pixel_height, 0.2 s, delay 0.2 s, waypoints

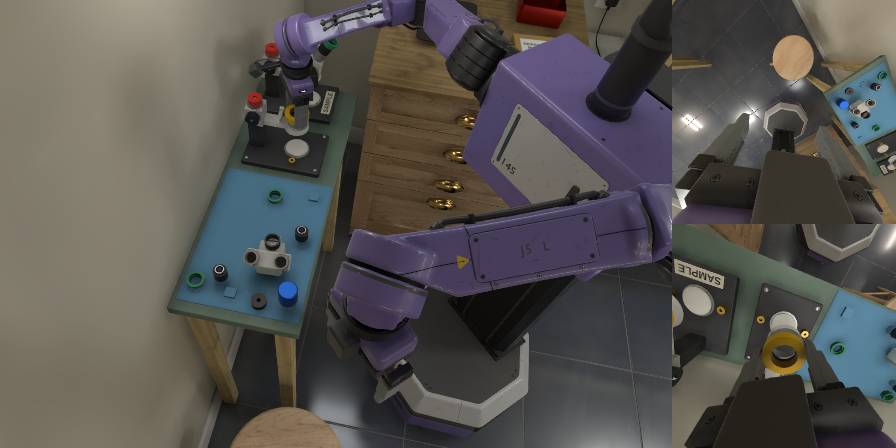R -39 866 889, 0 100 0, 33 0 -95, 57. L 69 607 216, 0 100 0, -53 0 85, 94. Camera 1012, 5 83 55, 100 -6 0

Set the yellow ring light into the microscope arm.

R296117128500498500490 L361353405500498500500
